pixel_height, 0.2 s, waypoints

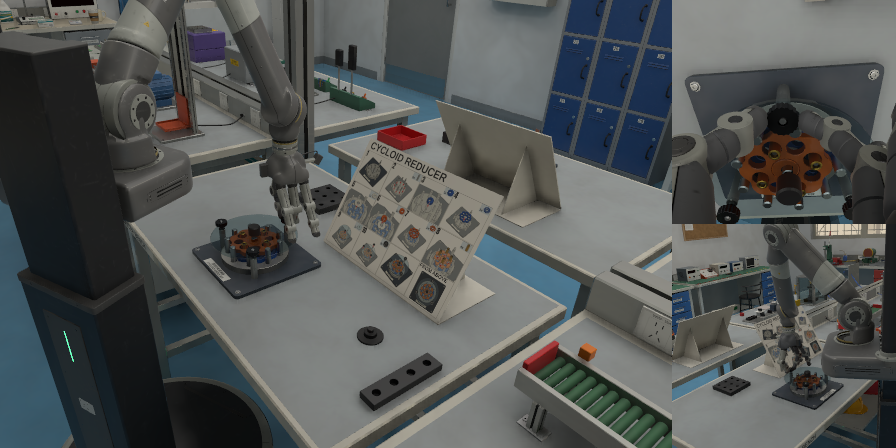R -114 624 1166, 0 100 0, 49 0 -87, 25, tips 0 -26 176, 30 102 174, 0 22 178, -30 95 177. Base. Camera 722, 1 48 87, 100 -2 0

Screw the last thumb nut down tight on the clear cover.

R286214098500504500503t500498500i500499501m500502500r500500500 B501500501
